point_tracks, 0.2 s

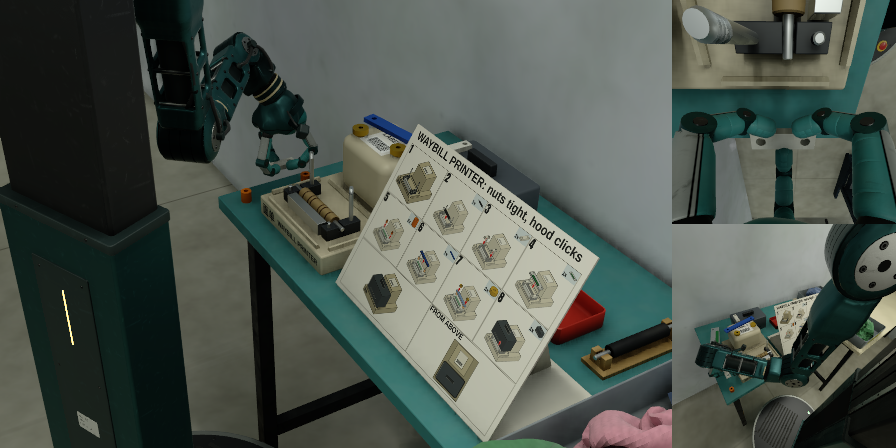R -104 -101 1851, 0 85 53, -100 1 -1, 23, tips 0 -18 135, 15 9 134, -21 12 136. Base. Camera 994, 0 -83 -55
0: (278.0, 111.5, 1.788)
1: (291.4, 169.3, 1.852)
2: (268.8, 169.5, 1.851)
3: (0.000, -0.018, 0.135)
4: (0.015, 0.009, 0.134)
5: (-0.021, 0.012, 0.136)
base: (0.000, 0.000, 0.000)

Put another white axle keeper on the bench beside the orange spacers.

0: (276.3, 129.5, 1.819)
1: (285.6, 185.6, 1.883)
2: (271.1, 185.7, 1.883)
3: (0.000, -0.013, 0.132)
4: (0.008, 0.005, 0.129)
5: (-0.009, 0.005, 0.129)
